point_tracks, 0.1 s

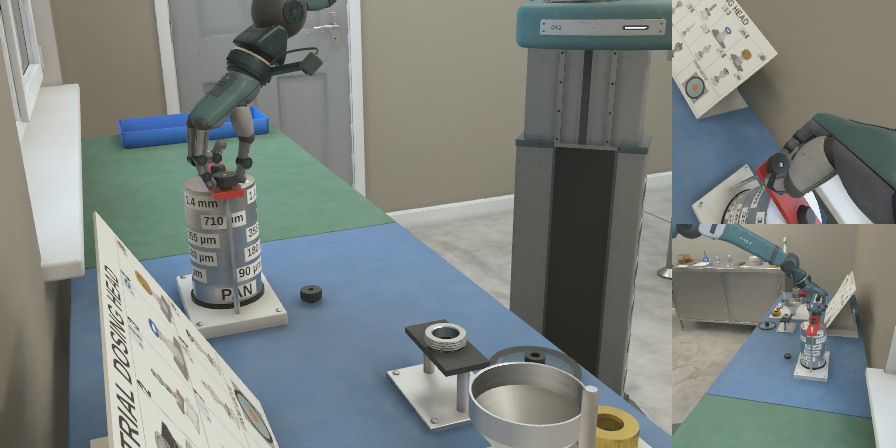R -151 -64 1003, 4 94 34, -80 23 -55, 17, tips 16 24 125, 15 67 125, 6 44 78. Base. Camera 494, -4 -94 -33
0: (214.7, 86.3, 0.963)
1: (235.2, 172.8, 1.014)
2: (210.9, 178.2, 0.993)
3: (0.016, 0.024, 0.125)
4: (0.015, 0.067, 0.125)
5: (0.006, 0.044, 0.078)
base: (0.000, 0.000, 0.000)

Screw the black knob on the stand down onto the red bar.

0: (214.7, 86.0, 0.963)
1: (237.4, 172.0, 1.015)
2: (209.0, 178.3, 0.992)
3: (0.014, 0.020, 0.125)
4: (0.017, 0.071, 0.125)
5: (0.006, 0.044, 0.077)
